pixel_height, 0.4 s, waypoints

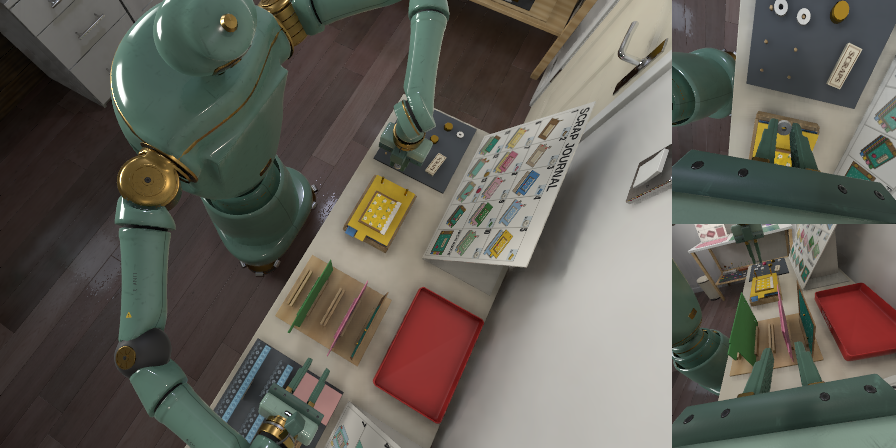R -44 789 -56, 45 50 74, 87 -4 -50, 30. L 158 828 433, 1 100 1, 87 0 -50, 18. Base. Camera 920, 0 95 31, 100 0 0

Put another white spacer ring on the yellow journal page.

R315369132500500500500 L385169093498500501494 B500500500
